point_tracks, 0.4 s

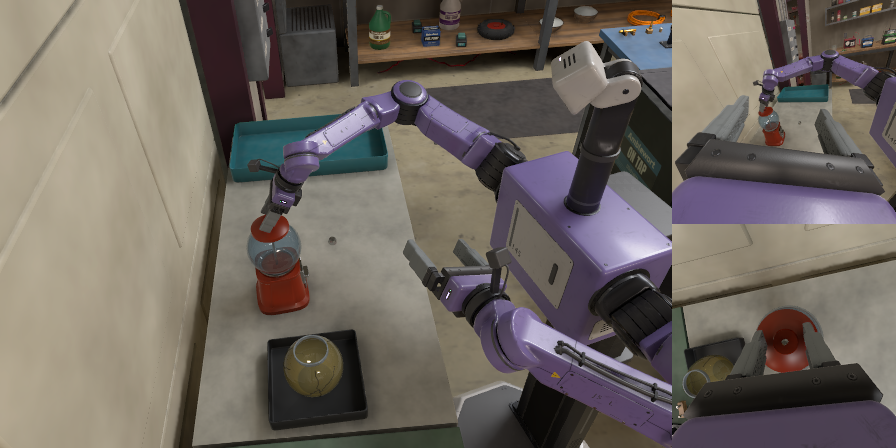R -174 -13 1382, -45 66 59, -5 -68 73, 52. L 167 43 907, -38 -56 73, 88 1 47, 94. Base. Camera 1222, -6 -72 -69
0: (284.8, 184.1, 1.310)
1: (265.3, 227.6, 1.356)
2: (266.5, 208.2, 1.408)
10: (477.4, 297.1, 0.819)
11: (462.5, 248.5, 0.933)
12: (407.5, 249.5, 0.880)
base: (0.000, 0.000, 0.000)

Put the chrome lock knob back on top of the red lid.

0: (286.4, 163.3, 1.300)
1: (272.6, 210.2, 1.346)
2: (268.9, 191.1, 1.396)
10: (477.3, 297.1, 0.819)
11: (462.4, 248.5, 0.933)
12: (407.5, 249.5, 0.880)
